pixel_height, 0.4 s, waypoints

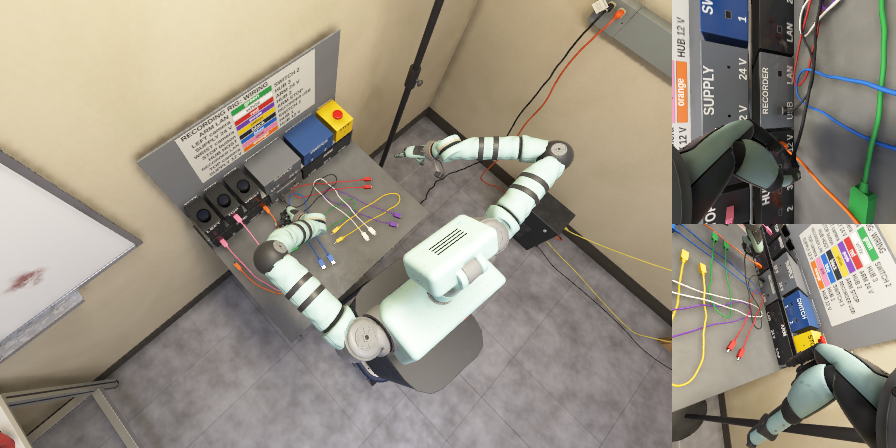R 332 1104 663, 8 97 24, -95 0 30, 61, tips 13 -11 103, 13 89 104, 5 37 63. L -128 1241 460, -56 81 -18, 31 0 -95, 5, tips 12 -28 104, 13 -52 105, 6 -37 54. Base. Camera 1304, 5 94 34, 100 -6 0

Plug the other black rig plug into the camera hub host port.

R408159200500500500501t500500500i500500500m500500500 L273222070499560500495t502484494i502516494m500500499 B500500500
